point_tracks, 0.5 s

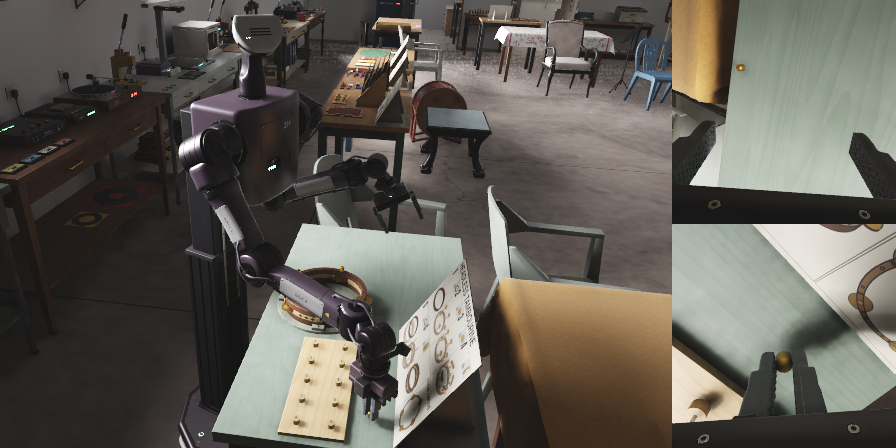R 80 435 1255, -3 89 45, 66 36 -66, 13. L 217 -6 1757, 44 84 32, -90 39 20, 110. Base. Camera 973, 3 -89 -45
0: (372.9, 371.0, 1.201)
1: (364.6, 406.7, 1.266)
2: (374.7, 415.0, 1.244)
10: (387.1, 189.4, 1.719)
11: (383.7, 229.0, 1.771)
12: (420.7, 213.4, 1.744)
base: (0.000, 0.000, 0.000)

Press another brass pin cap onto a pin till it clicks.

0: (368.8, 330.7, 1.203)
1: (362.3, 369.9, 1.263)
2: (368.3, 374.6, 1.250)
10: (387.0, 189.3, 1.719)
11: (383.6, 229.0, 1.771)
12: (420.7, 213.4, 1.744)
